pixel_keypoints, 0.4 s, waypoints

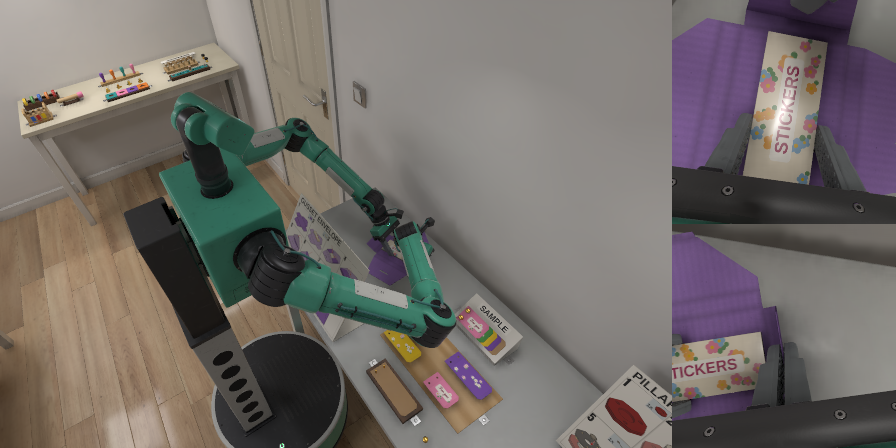R 312 119 1523, 39 41 83, 76 36 -54, 3. L 226 90 1600, 46 81 36, -64 58 -50, 57. Base. Camera 1234, -8 -70 -71

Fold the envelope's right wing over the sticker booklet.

R577529501583547499586548502 L545497503553543506563528502 B500500500
